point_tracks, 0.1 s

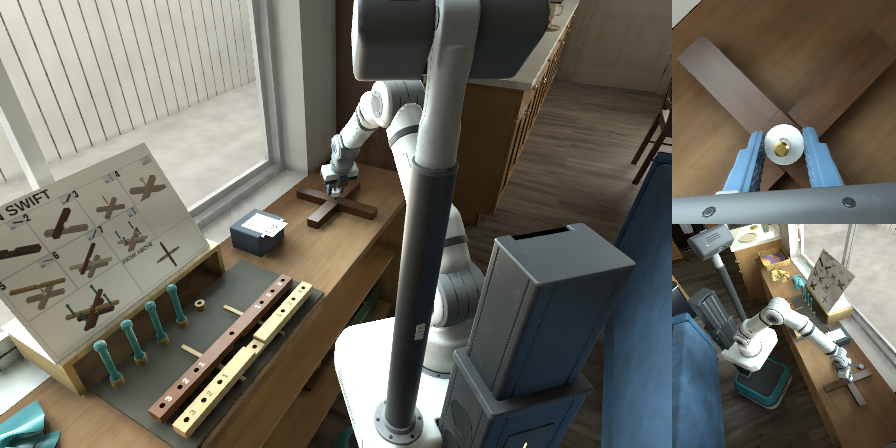R -2 -115 1411, -14 51 85, 94 -20 27, 33. Base. Camera 773, -1 -82 -57
0: (339.6, 166.9, 1.310)
1: (327.0, 190.4, 1.404)
2: (341.6, 187.7, 1.419)
base: (0.000, 0.000, 0.000)

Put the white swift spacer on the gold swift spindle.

0: (339.9, 171.9, 1.319)
1: (331.9, 194.0, 1.418)
2: (337.4, 193.0, 1.424)
